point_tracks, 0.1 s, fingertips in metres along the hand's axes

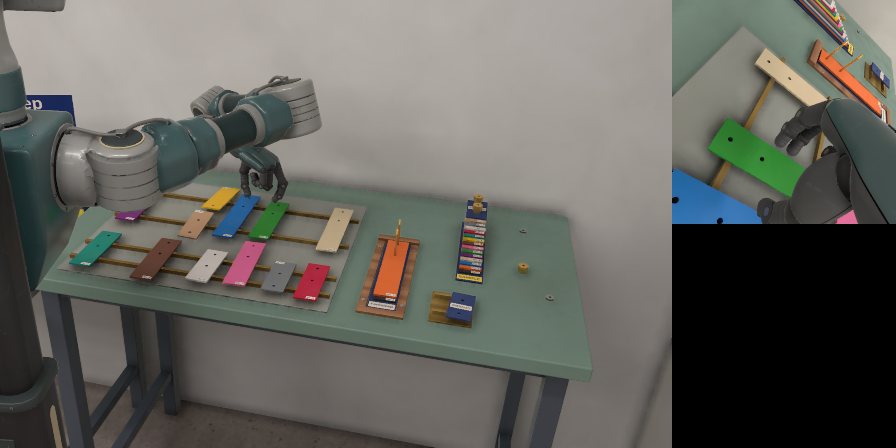R -167 -69 1587, -5 88 46, 98 14 -17, 50, tips 15 14 125, 24 80 125, 7 79 125, -10 40 66, -22 39 59. Base. Camera 768, 4 -88 -48
0: (260.8, 142.3, 1.532)
1: (246.0, 190.2, 1.593)
2: (275.9, 194.3, 1.581)
3 thumb: (0.015, 0.014, 0.125)
4 index: (0.024, 0.080, 0.125)
5 middle: (0.007, 0.079, 0.125)
6 ring: (-0.010, 0.040, 0.066)
7 little: (-0.022, 0.039, 0.059)
base: (0.000, 0.000, 0.000)

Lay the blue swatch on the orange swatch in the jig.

0: (245.2, 141.3, 1.550)
1: (231.1, 188.4, 1.613)
2: (260.5, 192.6, 1.601)
3 thumb: (0.014, 0.014, 0.125)
7 little: (-0.021, 0.039, 0.059)
